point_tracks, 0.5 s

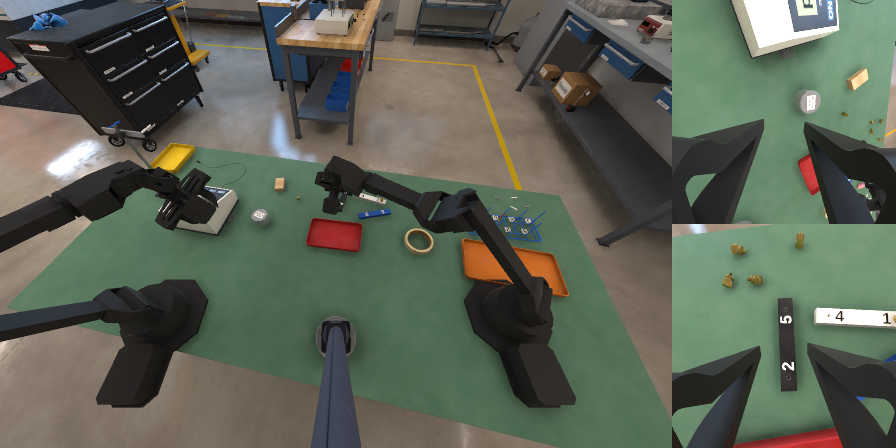R 20 -117 807, 11 19 98, 97 21 -15, 42. L -338 -33 606, 18 29 94, 50 -85 17, 36. Head 0 55. Camera 1508, 0 -57 -82
0: (337.1, 177.7, 0.689)
1: (332.1, 188.8, 0.811)
2: (348.9, 192.1, 0.802)
10: (171.9, 192.3, 0.493)
11: (216.2, 202.2, 0.611)
12: (203.9, 219.7, 0.602)
head: (0.000, 0.960)

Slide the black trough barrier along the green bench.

0: (338.6, 181.4, 0.712)
1: (334.8, 192.0, 0.834)
2: (348.9, 194.8, 0.825)
10: (172.0, 192.2, 0.494)
11: (216.2, 202.3, 0.611)
12: (203.9, 219.7, 0.602)
